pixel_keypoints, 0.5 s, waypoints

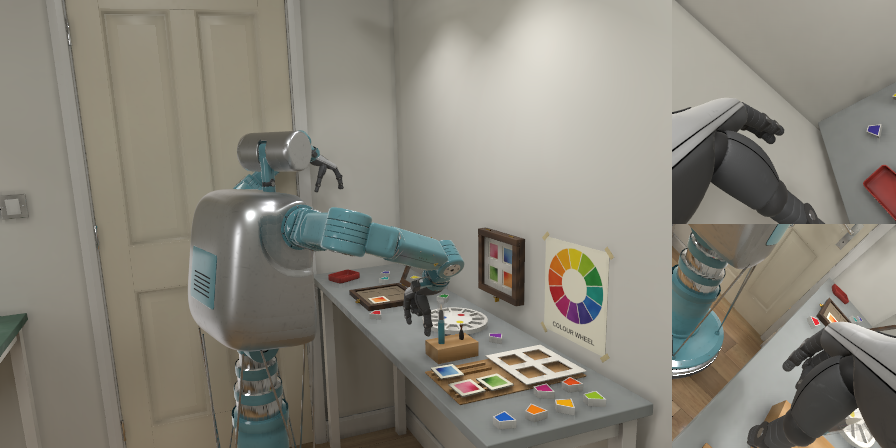R 209 257 1360, 5 98 19, -40 -15 90, 48, tips 15 4 125, 15 90 125, 6 44 74. L -28 -145 2145, 5 98 18, -82 15 -55, 96, tips 15 12 123, 21 -106 124, 4 -106 125. Base. Camera 622, -5 -98 -18

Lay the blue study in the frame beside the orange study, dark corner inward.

R606621452614699453601685452t500500500i500500500m500500499 L490400500480447500504442500 B500500500
